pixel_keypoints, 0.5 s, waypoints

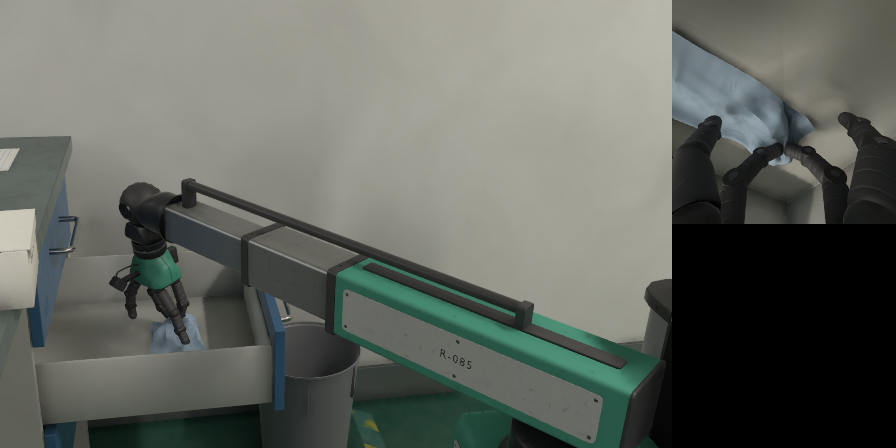R -324 180 1461, 5 88 48, -79 -26 55, 126, tips 18 -77 145, 18 69 147, -18 7 143, -18 -8 144. Camera 1180, 4 -93 -38

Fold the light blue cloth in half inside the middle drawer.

R316559503353658506294626496t500500500i500500500m500490496r500510496
